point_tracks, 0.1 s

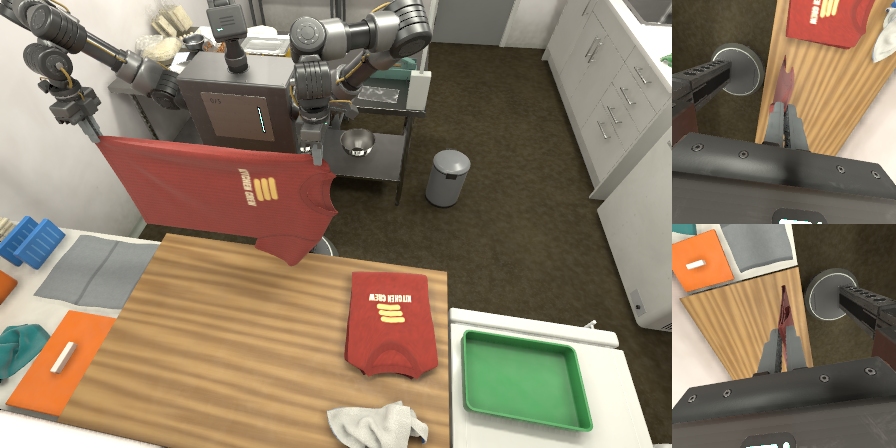R -675 -246 972, 2 66 75, 18 -74 64, 8. L -46 -167 887, 2 65 76, -17 75 -64, 4. Base. Camera 1143, -3 -61 -79
0: (69.8, 95.8, 0.882)
1: (92.1, 138.5, 0.963)
2: (98.3, 132.8, 0.981)
10: (314.3, 116.5, 0.796)
11: (316.3, 160.8, 0.879)
12: (318.2, 154.9, 0.895)
base: (0.000, 0.000, 0.000)

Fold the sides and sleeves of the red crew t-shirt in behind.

0: (73.0, 94.6, 0.891)
1: (97.5, 134.9, 0.980)
2: (103.0, 128.5, 0.996)
10: (315.4, 114.9, 0.806)
11: (318.4, 155.9, 0.898)
12: (319.9, 150.7, 0.910)
